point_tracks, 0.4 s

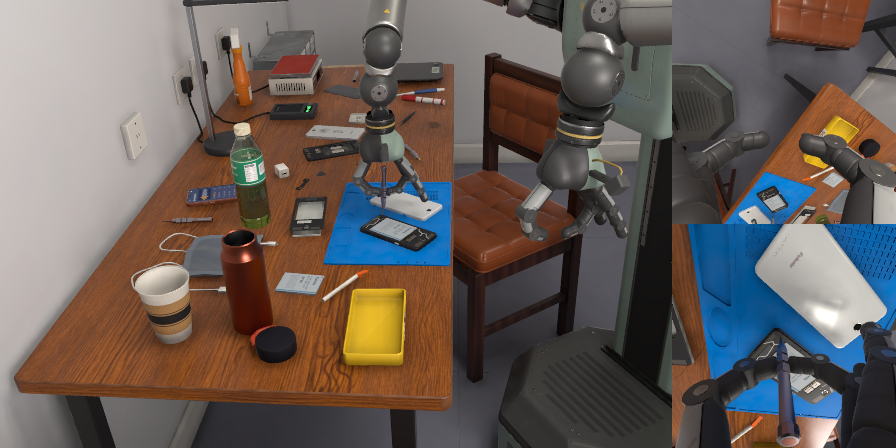R 102 -60 1523, 8 88 46, 99 -10 3, 5, tips 0 -13 129, 23 81 144, 0 10 130, -23 81 144. L 310 21 1031, -9 90 42, -92 9 -38, 26, tips 0 23 129, 23 -102 129, 0 -21 131, -23 -102 129. Base. Camera 770, -8 -87 -49
0: (380.3, 141.0, 1.468)
1: (377.3, 195.0, 1.523)
2: (389.2, 193.7, 1.524)
3: (0.000, -0.013, 0.129)
4: (0.023, 0.081, 0.144)
5: (0.000, 0.010, 0.130)
6: (-0.023, 0.081, 0.144)
10: (571.4, 158.4, 0.980)
11: (539.2, 239.1, 1.022)
12: (565.5, 236.0, 1.039)
13: (0.000, 0.023, 0.129)
14: (0.023, -0.102, 0.129)
15: (0.000, -0.021, 0.131)
16: (-0.023, -0.102, 0.129)
base: (0.000, 0.000, 0.000)

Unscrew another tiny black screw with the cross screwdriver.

0: (377.4, 141.7, 1.470)
1: (380.4, 196.3, 1.521)
2: (384.7, 192.1, 1.535)
3: (0.000, 0.008, 0.113)
4: (0.023, 0.082, 0.144)
5: (0.000, -0.023, 0.097)
6: (-0.023, 0.082, 0.144)
10: (571.1, 158.4, 0.980)
11: (538.9, 239.1, 1.022)
12: (565.3, 236.0, 1.039)
13: (0.000, 0.024, 0.129)
